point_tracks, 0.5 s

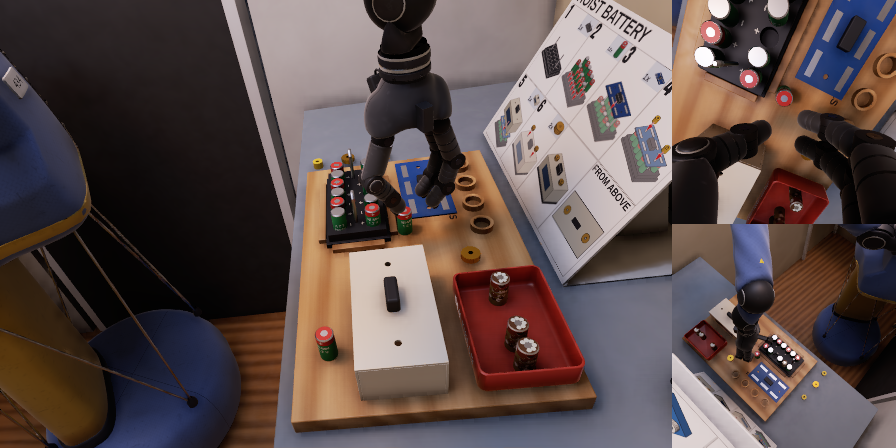R 108 -41 649, 15 76 63, 91 -36 21, 26, tips 0 -25 176, 15 23 178, -15 23 178. Base. Camera 515, -15 -76 -64
0: (406.9, 116.6, 0.574)
1: (397.4, 199.7, 0.645)
2: (425.9, 188.5, 0.654)
3: (0.000, -0.025, 0.176)
4: (0.015, 0.023, 0.178)
5: (-0.015, 0.023, 0.178)
base: (0.000, 0.000, 0.000)

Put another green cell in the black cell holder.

0: (397.2, 117.4, 0.591)
1: (389.3, 198.1, 0.662)
2: (416.3, 186.2, 0.673)
4: (0.015, 0.024, 0.178)
